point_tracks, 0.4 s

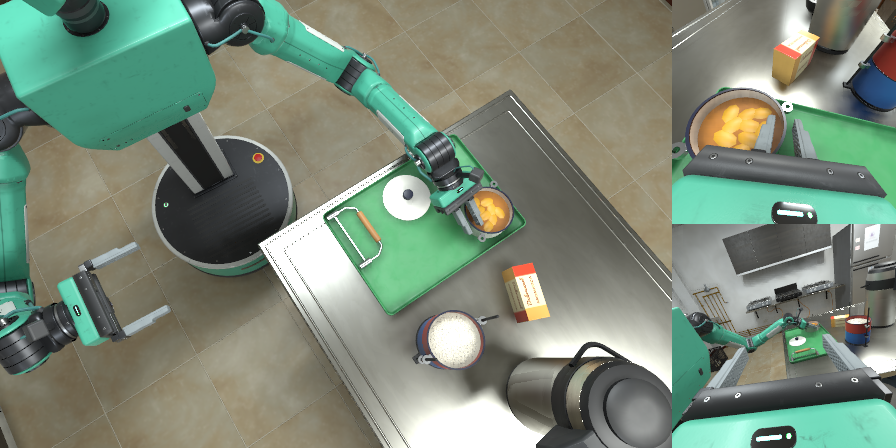R -316 93 748, 86 -46 21, 50 85 -17, 110. L 329 2 1078, 51 79 34, -79 59 -17, 26. Base. Camera 1085, 0 -29 -96
0: (74.8, 314.9, 0.723)
1: (129.1, 245.1, 0.759)
2: (162.3, 312.9, 0.737)
10: (450.4, 183.2, 1.037)
11: (464.5, 229.6, 1.074)
12: (478.6, 218.3, 1.082)
base: (0.000, 0.000, 0.000)

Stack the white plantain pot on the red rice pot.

0: (74.8, 314.8, 0.723)
1: (129.1, 245.0, 0.759)
2: (162.3, 312.8, 0.737)
10: (450.3, 183.3, 1.037)
11: (468.5, 226.5, 1.077)
12: (474.6, 221.6, 1.080)
